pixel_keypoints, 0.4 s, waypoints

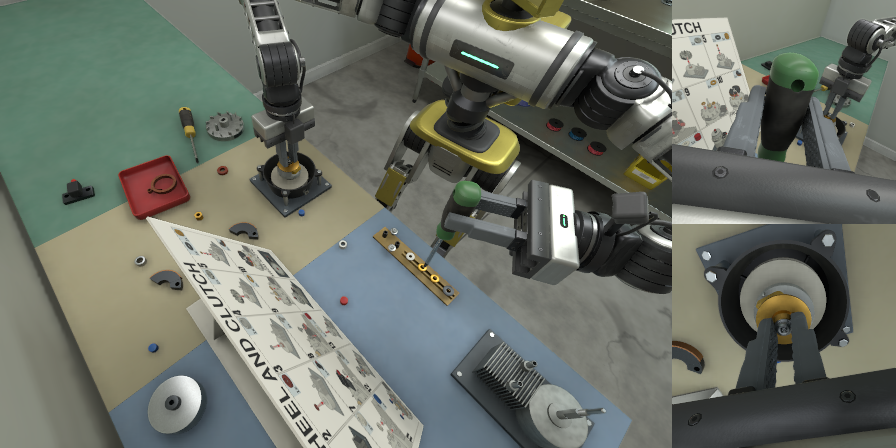R -103 -142 699, -5 56 83, 78 -50 38, 13. L 150 -18 397, -94 -27 19, 33 -78 54, 31. Base. Camera 594, 5 -55 -83

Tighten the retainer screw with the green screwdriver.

R447330500447402504455398496 L726517500621467479620486521 B500500500
